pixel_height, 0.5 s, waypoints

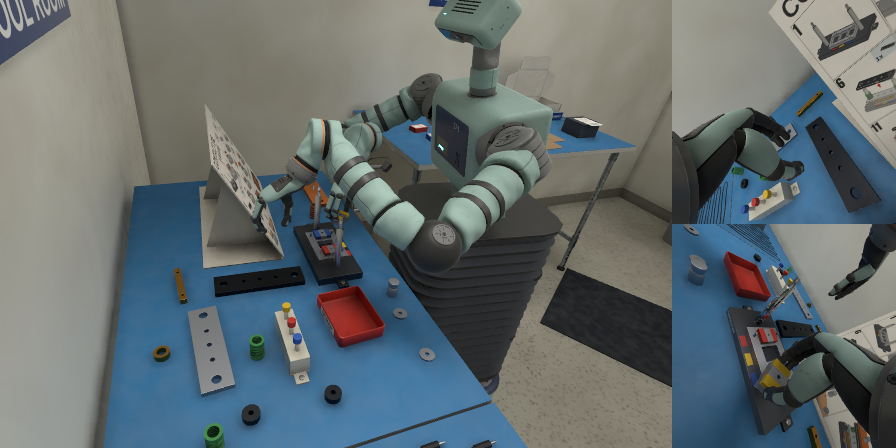R 51 533 896, 1 100 0, -60 0 -80, 34, tips 13 15 104, 17 62 105, 3 62 105. L -94 454 706, 1 100 1, 89 -1 45, 34, tips 13 -18 105, 18 -65 106, 4 -64 105. Base. Camera 619, 4 53 85, 100 -7 0

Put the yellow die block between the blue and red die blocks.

R327225084500563501485t502527492i499481495m500491497 L246259099499494501489t500496500i500510499m500506500 B500500500
